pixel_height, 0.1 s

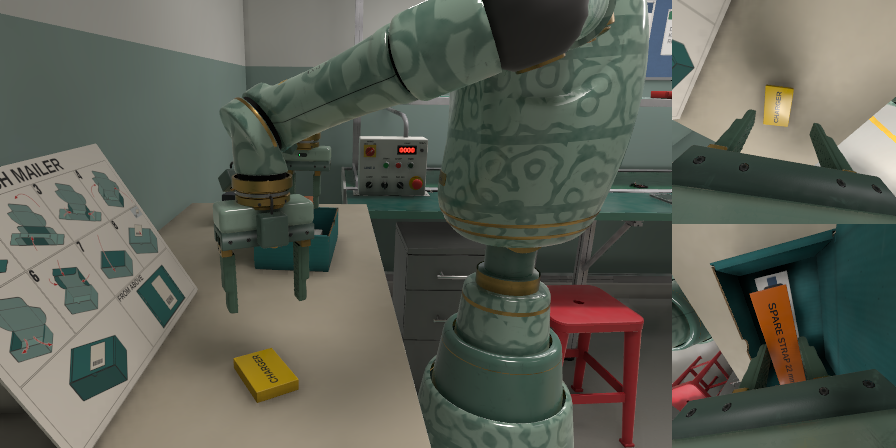R -67 245 1020, -1 100 1, -100 -1 8, 39. L -84 252 550, 1 100 0, 91 -1 41, 76. Base. Camera 361, 0 28 96, 100 -1 0

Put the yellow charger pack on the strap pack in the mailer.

R303201115500500500498 L262329075499493500503 B500500500
